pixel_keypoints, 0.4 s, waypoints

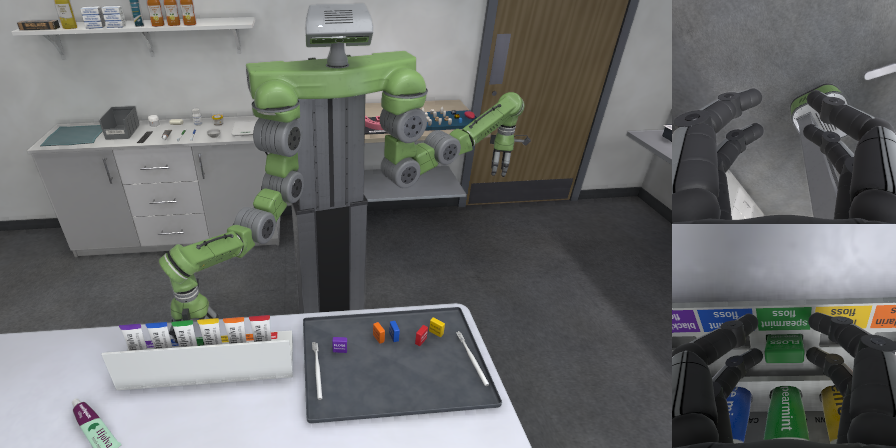R -378 305 1280, 1 83 56, 100 -5 6, 45, tips 19 -30 147, 18 30 147, -18 30 146, -18 -30 146. L 623 -209 1799, 1 84 55, -26 53 -81, 40, tips 18 28 147, 18 -28 147, -18 -28 146, -18 28 147. Base. Camera 1005, -1 -84 -55

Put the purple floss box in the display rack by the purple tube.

R361594478355646478383644478t500498500i500502500m500502500r500498500 L666374500660423498660411503t500500500i500500500m500500500r500500500 B500500500
